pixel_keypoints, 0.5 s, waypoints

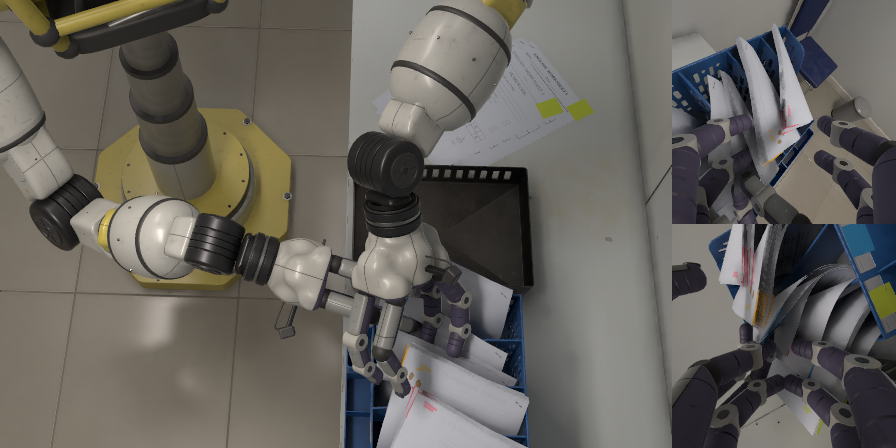R 119 137 1614, 94 31 12, -13 0 99, 21, tips 30 -23 235, 29 24 235, -29 10 232, -29 -10 232. L 125 213 1529, 16 89 43, -71 40 -58, 97, tips 29 61 235, 29 -61 234, -29 -62 234, -29 61 234. Camera 2491, 0 -42 -91

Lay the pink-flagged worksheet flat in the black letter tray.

R504589499573623501569619498t500502500i500497500m500493498r500508498 L567601500551726499601671501i500500500m500501500r500500500
